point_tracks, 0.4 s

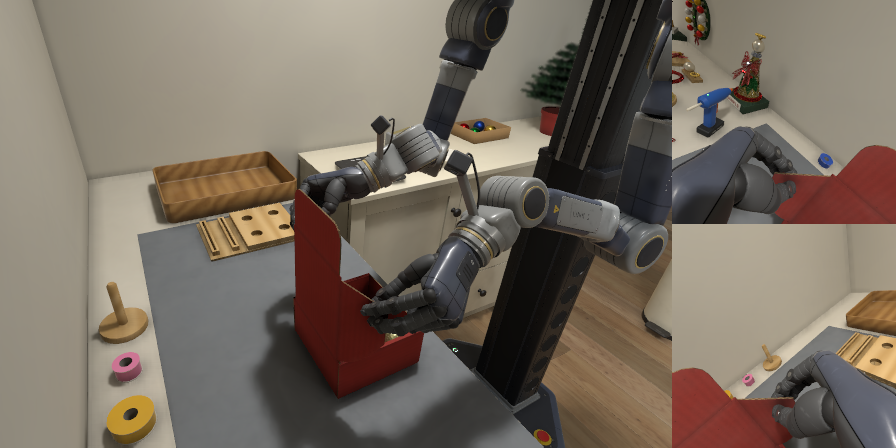R -55 6 682, -43 84 -32, -86 -28 42, 0, tips 15 40 124, 23 52 125, 7 55 127, -10 42 58, -22 41 53. L 49 107 515, -84 44 32, 6 -51 86, 0, tips 15 -40 124, 23 -52 126, 7 -55 126, -10 -42 58, -22 -41 52. Base. Camera 545, 3 -86 -51
0: (333.3, 168.8, 0.720)
1: (307.1, 228.3, 0.677)
2: (297.2, 224.9, 0.686)
3: (0.015, 0.040, 0.124)
4: (0.023, 0.052, 0.125)
5: (0.007, 0.055, 0.127)
6: (-0.010, 0.042, 0.058)
7: (-0.022, 0.041, 0.053)
10: (463.9, 269.8, 0.476)
11: (374.1, 303.2, 0.523)
12: (374.4, 314.2, 0.506)
13: (0.015, -0.040, 0.124)
14: (0.023, -0.052, 0.126)
15: (0.007, -0.055, 0.126)
16: (-0.010, -0.042, 0.058)
17: (-0.022, -0.041, 0.052)
base: (0.000, 0.000, 0.000)

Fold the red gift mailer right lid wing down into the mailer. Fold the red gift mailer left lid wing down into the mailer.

0: (355.4, 175.9, 0.708)
1: (329.4, 236.7, 0.666)
2: (319.1, 233.0, 0.675)
3: (0.016, 0.047, 0.122)
4: (0.022, 0.049, 0.124)
5: (0.006, 0.046, 0.122)
6: (-0.011, 0.042, 0.057)
7: (-0.021, 0.041, 0.053)
10: (459.5, 253.2, 0.513)
11: (376.2, 286.5, 0.560)
12: (376.7, 296.2, 0.543)
13: (0.015, -0.047, 0.122)
14: (0.023, -0.050, 0.125)
15: (0.006, -0.049, 0.123)
16: (-0.011, -0.042, 0.057)
17: (-0.021, -0.041, 0.052)
